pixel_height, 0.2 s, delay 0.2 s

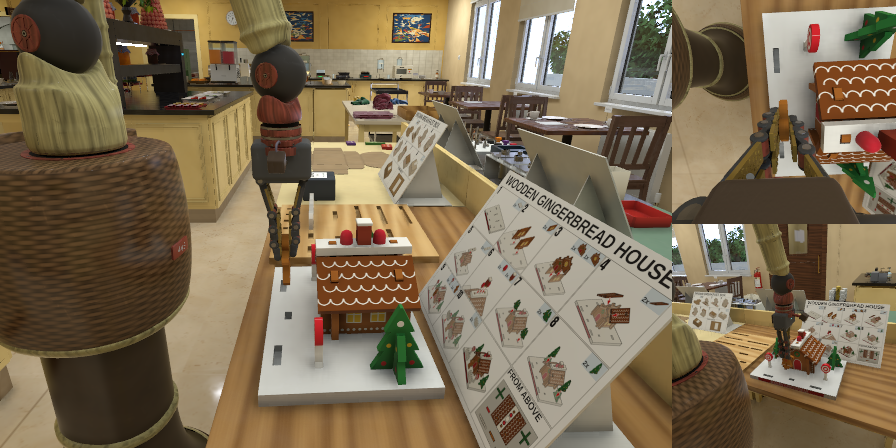R -84 296 679, 0 100 2, 100 0 7, 11. Base. Camera 445, 0 35 94, 100 -1 0

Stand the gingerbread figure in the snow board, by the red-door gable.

R286273103498500500489 B500500500
